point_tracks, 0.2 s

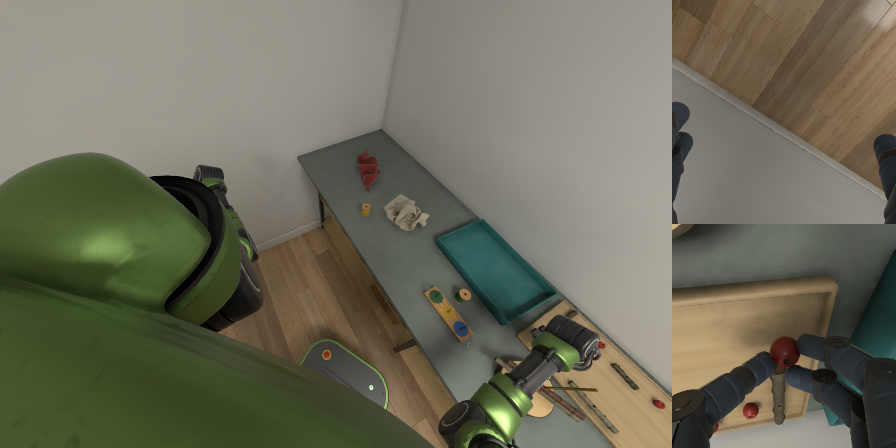R 671 376 723, 30 23 93, -53 -77 36, 9, tips 0 -14 144, 12 17 147, -12 7 144. L -485 8 944, 0 57 82, -53 70 -48, 126, tips 0 75 145, 12 -74 147, -12 -74 147. Base. Camera 856, 0 -56 -83
0: (567.7, 350.6, 0.612)
1: (546.9, 343.7, 0.718)
2: (539.1, 335.0, 0.728)
3: (0.000, -0.014, 0.144)
4: (0.012, 0.017, 0.147)
5: (-0.012, 0.007, 0.144)
10: (206.3, 207.0, 0.845)
11: (205.8, 237.5, 0.908)
12: (232.8, 213.1, 0.979)
13: (0.000, 0.075, 0.145)
14: (0.012, -0.074, 0.147)
15: (-0.012, -0.074, 0.147)
base: (0.000, 0.000, 0.000)

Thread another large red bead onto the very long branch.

0: (585.0, 348.5, 0.569)
1: (558.9, 340.1, 0.677)
2: (553.0, 333.8, 0.684)
3: (0.000, -0.014, 0.145)
4: (0.012, 0.011, 0.145)
5: (-0.012, 0.013, 0.146)
10: (206.2, 207.1, 0.845)
11: (205.8, 237.5, 0.909)
12: (232.7, 213.1, 0.979)
